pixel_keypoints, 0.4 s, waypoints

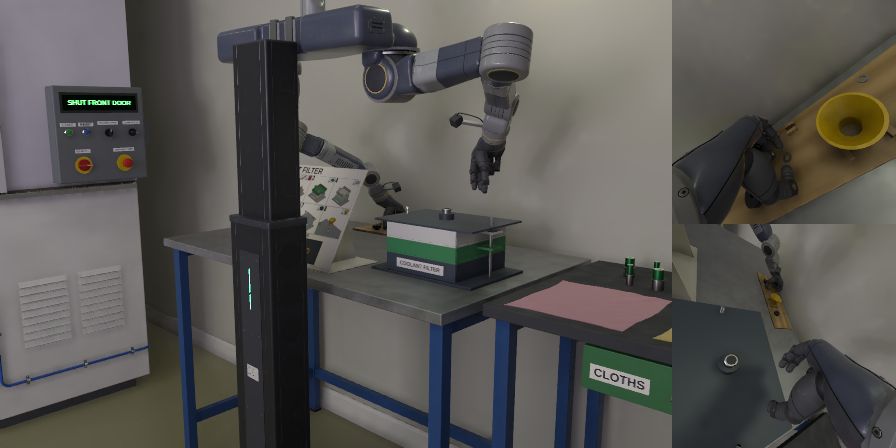R 373 -97 1593, 1 99 17, -2 -17 99, 52, tips 15 13 124, 23 80 126, 7 80 125, -10 41 66, -22 40 59. L 207 24 2187, 1 99 17, -73 12 -67, 15, tips 17 -26 106, 17 -68 108, 6 -43 74, -10 -40 66, -22 -39 60. Base. Camera 1270, -1 -99 -17

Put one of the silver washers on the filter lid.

R644372500646445498639440502t500501500i500500500m500500500r500500499l500500499 L557461500553513499561510502t500500500i500500500m500499500r500500501l500501500 B500500500
